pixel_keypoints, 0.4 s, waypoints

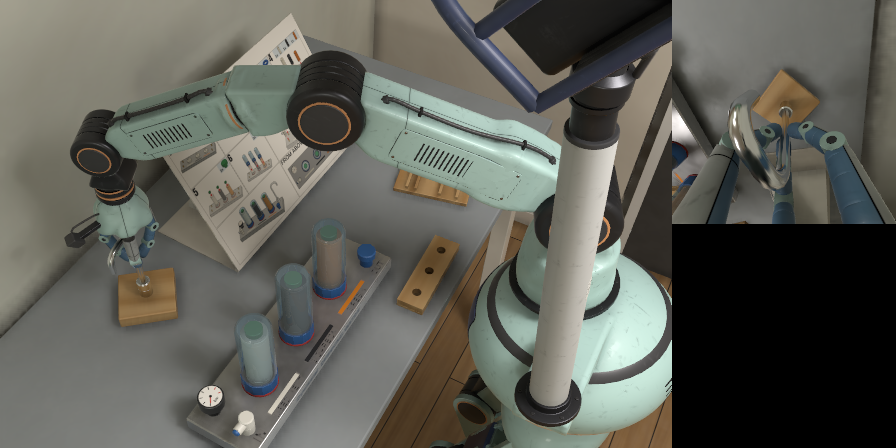R -335 52 1366, 1 67 74, -32 -70 64, 9, tips 0 -11 147, 11 7 148, -11 6 147. Base. Camera 1189, 0 -66 -75

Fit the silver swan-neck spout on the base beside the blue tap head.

R285471500301551502299538498t500513493i483490489m515491491 B500500500
